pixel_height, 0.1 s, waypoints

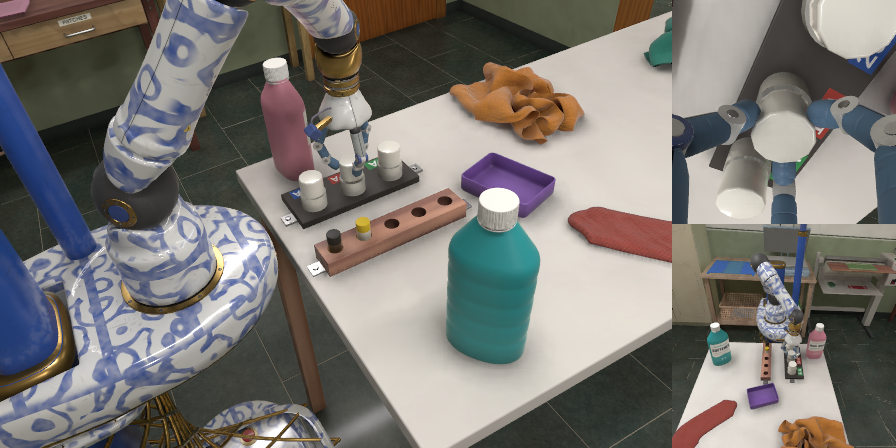R -38 591 854, 0 100 0, -41 0 91, 38, tips 0 -27 146, 23 13 146, -24 14 146. Base. Camera 669, -7 65 75, 99 11 0

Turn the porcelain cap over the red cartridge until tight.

R349160078500550500486t500511496i489494496m512492496 B500500500
